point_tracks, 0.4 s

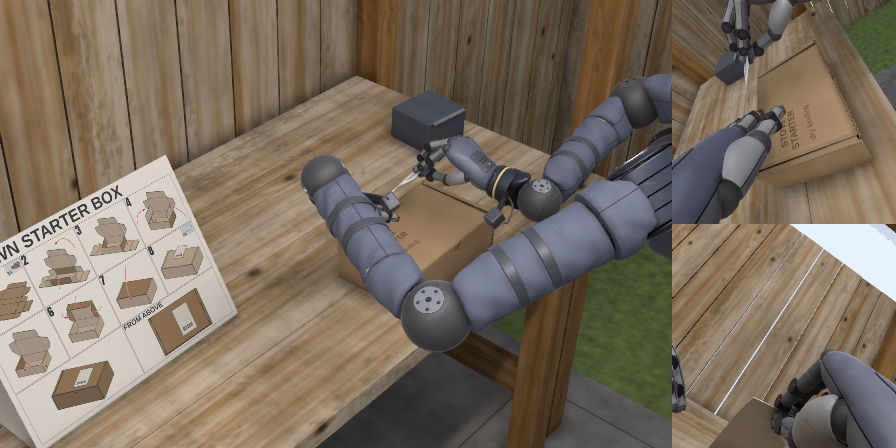R 152 -96 1861, -71 15 69, -40 -89 -22, 0, tips 14 42 123, 21 50 125, 4 52 125, -12 43 120, -27 49 109. L 37 44 1768, -2 83 56, -41 50 -76, 30, tips 56 -104 75, 27 -144 96, 5 -153 101, -18 -145 97, -40 -121 88. Base. Camera 1180, 1 -82 -58
0: (475.4, 155.3, 1.779)
1: (423.1, 173.7, 1.863)
2: (418.8, 163.5, 1.859)
3: (0.014, 0.042, 0.123)
4: (0.021, 0.050, 0.125)
5: (0.004, 0.052, 0.125)
6: (-0.012, 0.043, 0.120)
7: (-0.027, 0.049, 0.109)
10: (359.0, 188.8, 1.701)
11: (351.0, 256.9, 1.749)
12: (362.8, 241.5, 1.787)
13: (0.056, -0.104, 0.075)
14: (0.027, -0.144, 0.096)
15: (0.005, -0.153, 0.101)
16: (-0.018, -0.145, 0.097)
17: (-0.040, -0.121, 0.088)
base: (0.000, 0.000, 0.000)

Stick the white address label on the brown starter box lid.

0: (480.8, 170.5, 1.785)
1: (428.3, 188.4, 1.869)
2: (423.9, 178.3, 1.865)
3: (0.021, 0.071, 0.109)
4: (0.018, 0.030, 0.116)
5: (0.005, 0.041, 0.119)
10: (359.2, 188.6, 1.701)
11: (351.1, 256.8, 1.750)
12: (362.9, 241.3, 1.787)
13: (0.056, -0.103, 0.075)
16: (-0.018, -0.145, 0.098)
17: (-0.040, -0.123, 0.085)
